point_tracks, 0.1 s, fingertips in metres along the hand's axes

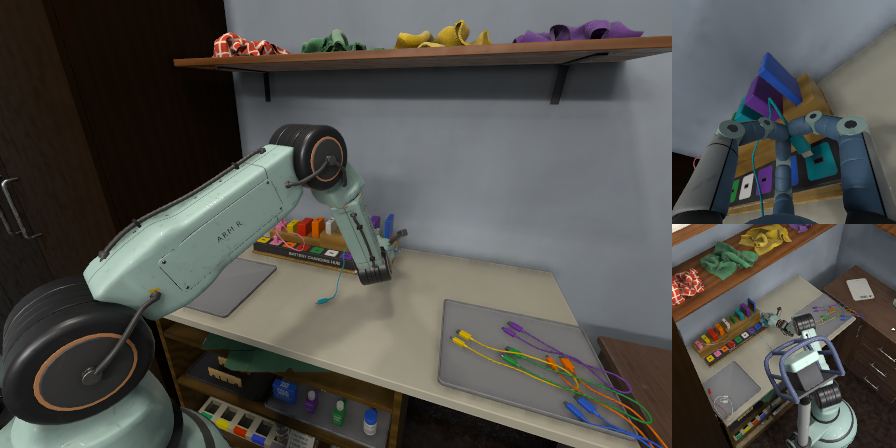R 143 61 974, 20 -19 96, 21 97 14, 3, tips 0 -2 132, 13 7 132, -11 5 131. Base. Camera 551, 0 -92 -40
0: (376.9, 252.2, 0.859)
1: (378.8, 238.4, 0.973)
2: (380.1, 245.3, 0.976)
3 thumb: (0.000, -0.002, 0.132)
4 index: (0.013, 0.007, 0.132)
5 middle: (-0.011, 0.005, 0.131)
base: (0.000, 0.000, 0.000)

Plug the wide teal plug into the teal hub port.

0: (377.4, 253.2, 0.860)
1: (379.2, 240.2, 0.974)
2: (380.4, 246.3, 0.977)
3 thumb: (0.000, 0.001, 0.130)
4 index: (0.007, 0.004, 0.129)
5 middle: (-0.008, 0.005, 0.129)
